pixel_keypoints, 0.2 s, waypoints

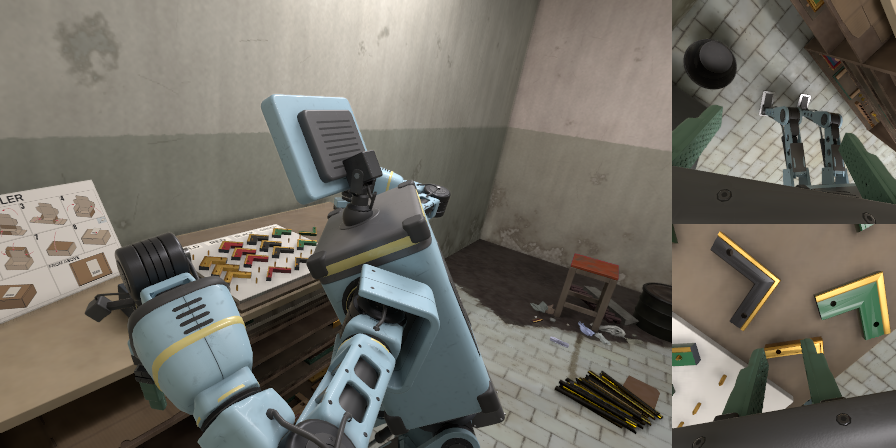R 40 19 1539, -11 93 34, 97 2 26, 32. L -248 223 617, -8 82 57, 14 -56 82, 110. Base. Camera 1486, 11 -94 -34

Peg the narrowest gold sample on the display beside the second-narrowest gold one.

R513462501503506501515506501 L329631502 B495526480
